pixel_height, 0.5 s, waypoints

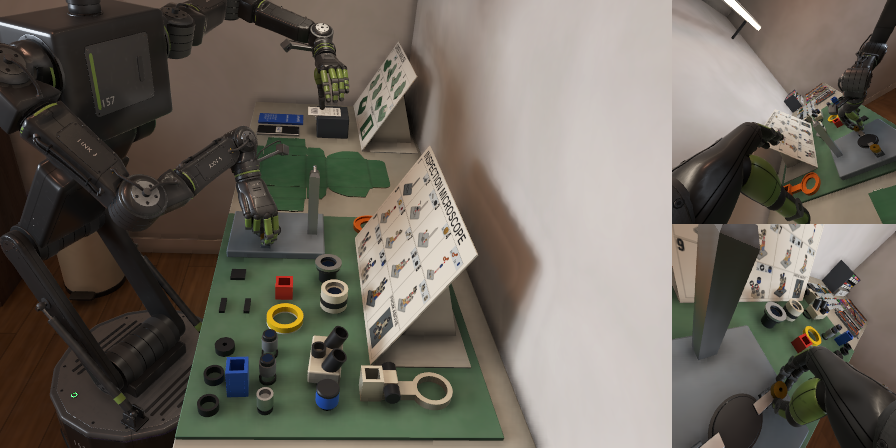R -124 722 1059, -1 100 0, 51 1 -86, 18, tips 13 31 124, 23 66 125, 6 61 124, -10 43 56, -22 42 51. L 5 504 1377, 10 87 -49, -18 50 85, 96, tips 15 12 123, 21 -106 124, 4 -106 125, -13 -107 122, -28 -104 102. Base. Camera 778, 3 54 84, 100 -6 0

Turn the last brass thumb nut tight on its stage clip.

R264235055499501499514t502492500i501504500m500508501r501497505l501498505 L326101275500500500500 B500500500
